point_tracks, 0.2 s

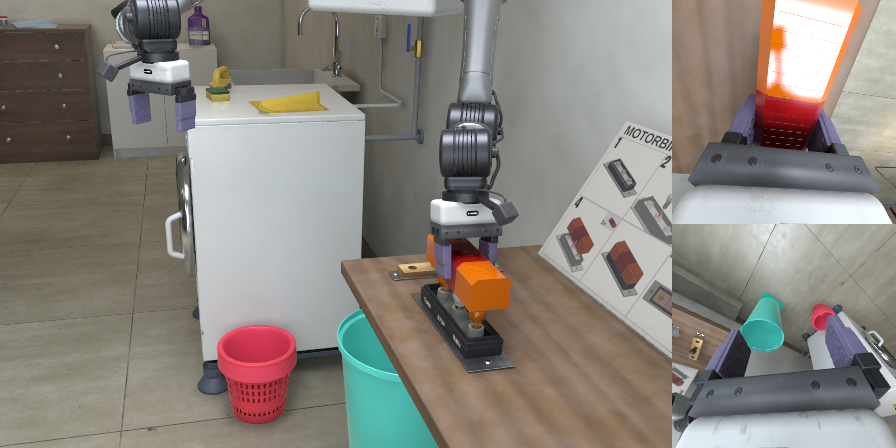R -305 -184 1205, -2 93 35, -86 -19 47, 94. L 196 66 1036, 3 99 14, -98 5 -19, 57. Base. Camera 532, 2 -94 -35
0: (157.0, 48.8, 1.163)
1: (186.7, 122.5, 1.179)
2: (138.6, 114.7, 1.232)
10: (464.6, 187.8, 1.018)
11: (440.1, 268.3, 1.028)
12: (488.4, 265.0, 1.043)
base: (0.000, 0.000, 0.000)

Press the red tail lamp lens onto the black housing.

0: (157.1, 48.8, 1.163)
1: (186.9, 122.6, 1.178)
2: (138.7, 114.7, 1.232)
10: (462.7, 187.4, 1.020)
11: (442.0, 267.7, 1.031)
12: (483.6, 264.4, 1.045)
